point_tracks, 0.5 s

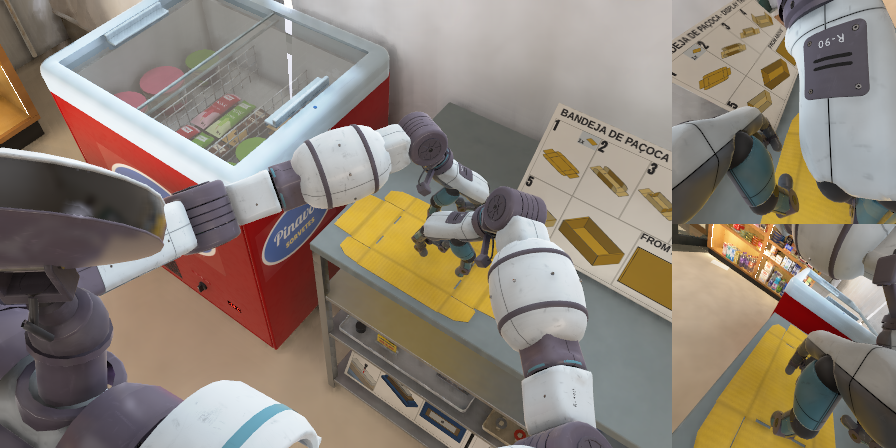R 221 78 1307, 4 62 78, -78 -47 41, 44, tips 18 14 150, 21 102 152, 9 54 93. L 267 -7 1368, -6 63 78, -100 -3 -6, 26, tips 24 -26 134, 25 -90 135, 8 -54 93. Base. Camera 1122, -4 -62 -78
0: (445.6, 224.6, 1.213)
1: (453.1, 267.5, 1.294)
2: (427.2, 252.6, 1.320)
3: (0.018, 0.014, 0.150)
4: (0.021, 0.102, 0.152)
5: (0.009, 0.054, 0.093)
10: (468.6, 183.1, 1.275)
11: (445.7, 219.6, 1.367)
12: (466.4, 220.2, 1.370)
13: (0.024, -0.026, 0.134)
14: (0.025, -0.090, 0.135)
15: (0.008, -0.054, 0.093)
base: (0.000, 0.000, 0.000)

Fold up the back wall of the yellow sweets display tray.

0: (445.3, 224.6, 1.213)
1: (452.9, 267.5, 1.294)
2: (426.9, 252.6, 1.320)
3: (0.018, 0.014, 0.151)
10: (467.0, 187.8, 1.286)
11: (445.0, 223.8, 1.378)
12: (465.6, 224.1, 1.381)
13: (0.024, -0.025, 0.134)
14: (0.025, -0.090, 0.136)
